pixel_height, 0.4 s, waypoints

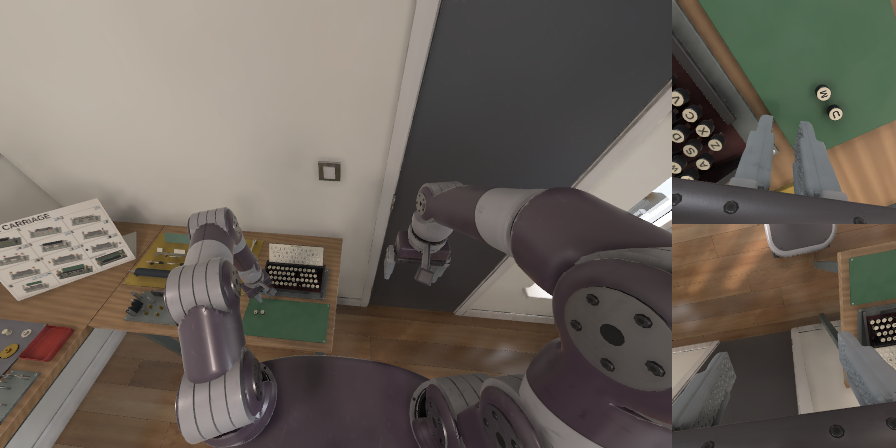R 173 488 286, 0 100 0, -100 0 9, 94. L -285 876 415, 0 100 0, -71 0 -71, 22. Base. Camera 929, 0 74 67, 100 0 0

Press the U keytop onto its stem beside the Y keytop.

R409272442500500500500 L255308033499425501500 B501500500
